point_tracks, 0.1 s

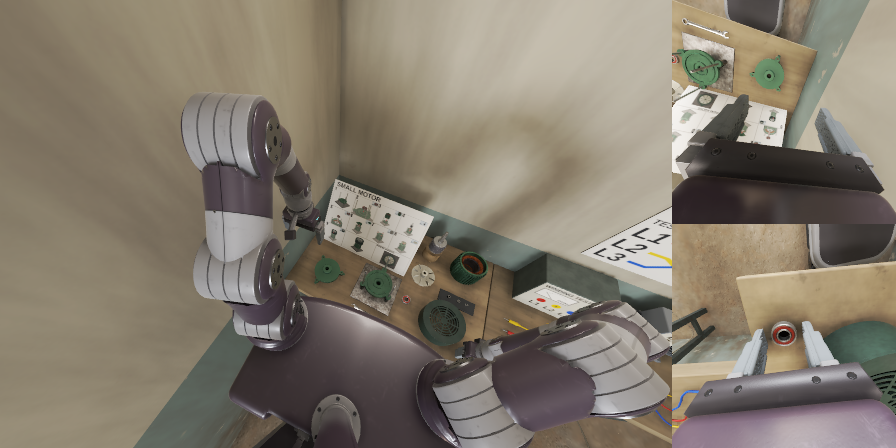R 464 474 795, 0 57 82, -92 -31 22, 50. L -97 32 717, 0 57 82, -92 -31 22, 94. Base. Camera 943, 0 -56 -83
0: (484.3, 353.6, 0.696)
1: (476.2, 360.9, 0.788)
2: (455.5, 352.1, 0.803)
10: (299.9, 210.0, 0.618)
11: (289.1, 227.3, 0.730)
12: (321.0, 238.9, 0.705)
base: (0.000, 0.000, 0.000)

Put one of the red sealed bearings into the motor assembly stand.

0: (483.9, 353.7, 0.697)
1: (472.0, 359.2, 0.791)
2: (459.5, 353.9, 0.800)
10: (300.0, 210.0, 0.618)
11: (289.1, 227.3, 0.730)
12: (321.0, 238.9, 0.705)
